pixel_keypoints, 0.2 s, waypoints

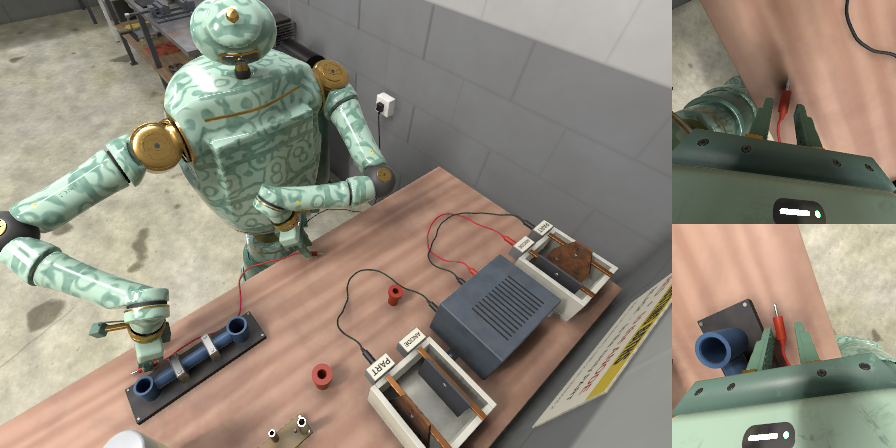R -437 311 801, -33 73 59, -48 -67 57, 30. L -83 71 1009, 37 61 70, 1 75 -66, 30. Base. Camera 842, 0 -66 -76

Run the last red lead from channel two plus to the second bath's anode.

R310662514313718512308691511 L455502512472549511473529510 B500500500
